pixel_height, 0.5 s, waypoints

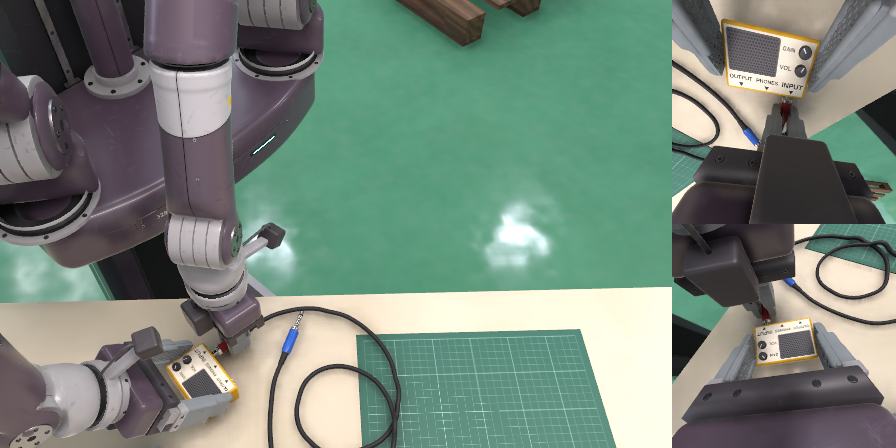R -166 716 336, 57 68 46, 63 -1 -78, 79. L -130 730 397, 1 100 2, -63 -1 77, 12. Base. Camera 749, 0 78 63, 100 0 0

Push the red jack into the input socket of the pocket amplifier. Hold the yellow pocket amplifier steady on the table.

R201377027500501500490 L222345020499500501489 B500500500
